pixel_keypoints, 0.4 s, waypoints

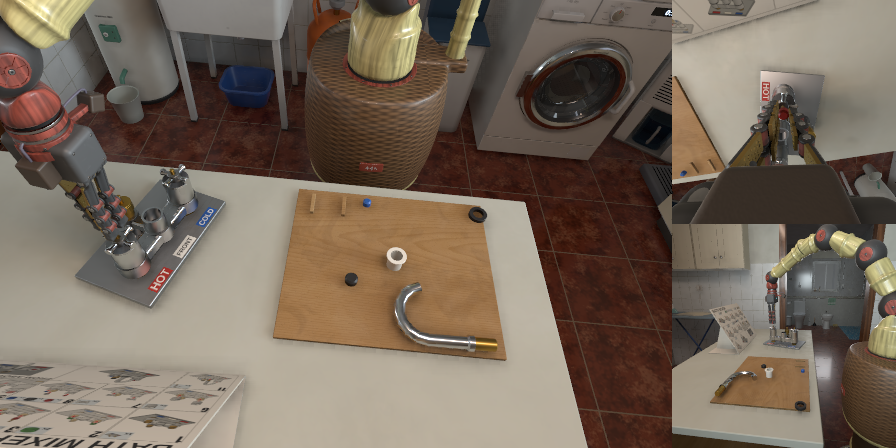R -355 -5 631, -5 59 81, -97 -22 10, 14. Camera 686, 5 -60 -80

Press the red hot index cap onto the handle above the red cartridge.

R236420515280503513265497512
